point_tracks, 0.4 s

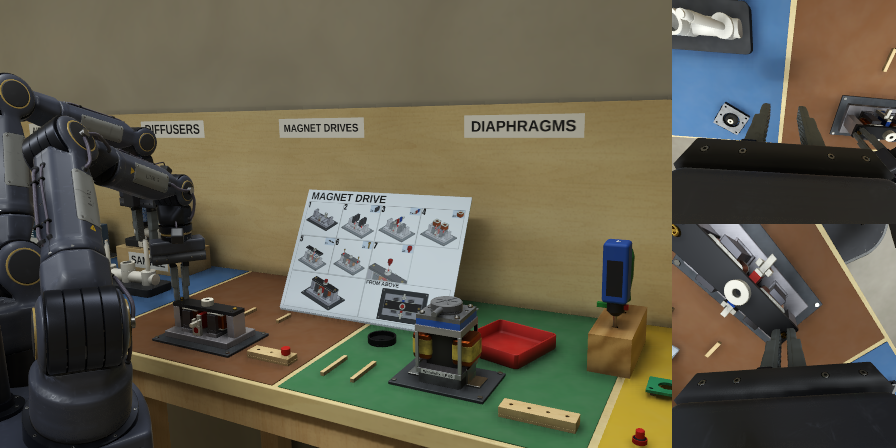R -332 149 1404, 4 98 19, -94 10 -34, 7. L -451 28 1560, 4 98 20, 85 7 -51, 35. Base. Camera 499, -4 -98 -20
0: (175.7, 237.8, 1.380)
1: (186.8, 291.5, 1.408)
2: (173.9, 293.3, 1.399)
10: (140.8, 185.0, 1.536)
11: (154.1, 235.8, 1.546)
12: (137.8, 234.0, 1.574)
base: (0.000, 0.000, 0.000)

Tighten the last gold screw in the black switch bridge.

0: (175.6, 237.9, 1.381)
1: (189.2, 291.5, 1.409)
2: (171.8, 293.5, 1.399)
10: (140.7, 185.0, 1.536)
11: (154.1, 235.7, 1.546)
12: (137.8, 234.0, 1.574)
